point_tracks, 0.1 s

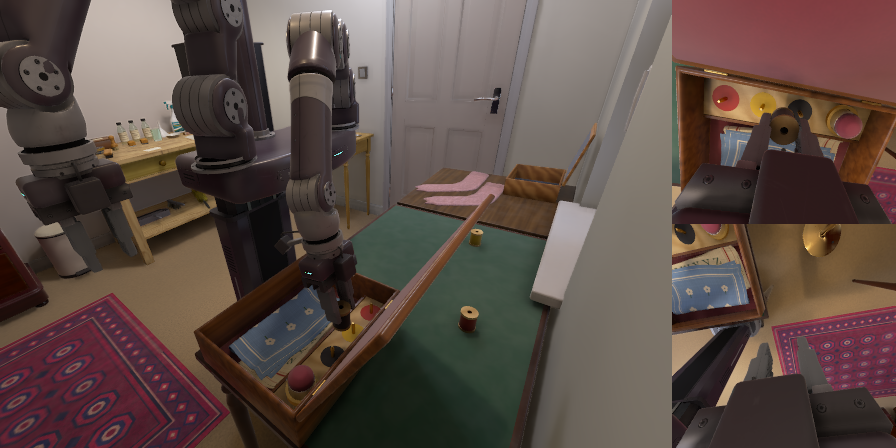R -318 41 424, 5 88 48, -61 41 -68, 34. L 8 157 557, 21 91 36, -60 41 -68, 33. Base. Camera 1269, -6 -88 -47
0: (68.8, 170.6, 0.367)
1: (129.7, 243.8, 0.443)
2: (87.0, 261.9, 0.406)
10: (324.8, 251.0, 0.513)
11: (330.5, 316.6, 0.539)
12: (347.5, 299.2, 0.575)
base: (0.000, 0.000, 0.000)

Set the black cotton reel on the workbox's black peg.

0: (68.3, 170.8, 0.367)
1: (129.4, 243.9, 0.442)
2: (86.6, 262.1, 0.406)
10: (312.1, 261.8, 0.498)
11: (325.7, 323.6, 0.532)
12: (332.7, 316.4, 0.546)
